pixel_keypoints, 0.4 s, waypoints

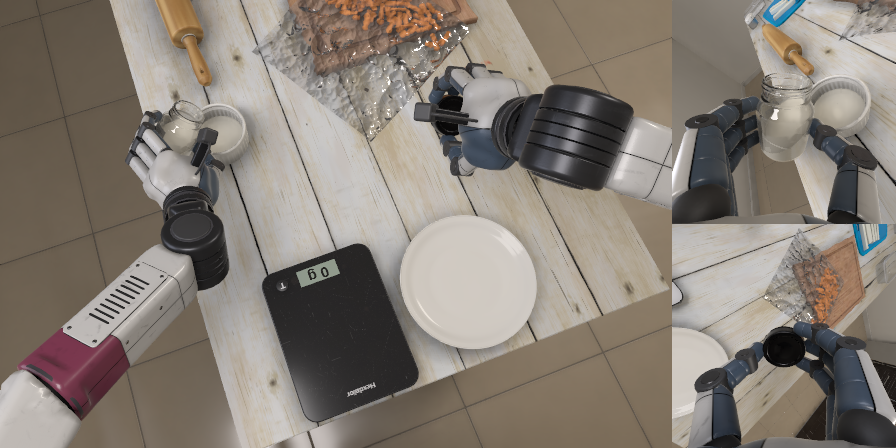R 141 -130 681, -23 -26 94, 9 -97 -24, 43, tips 0 -31 144, 23 20 146, 0 30 146, -23 19 146. L -233 -120 817, -31 -65 70, 79 24 57, 52, tips 0 35 144, 23 -35 146, 0 -34 146, -23 -33 146. Camera 830, -1 -32 -95

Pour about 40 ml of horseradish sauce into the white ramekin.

R666352498614368496619307501t500531489i500483494m500479494r500483494 L362467480383381462342367483t500467489i500518496m500518496r500519496
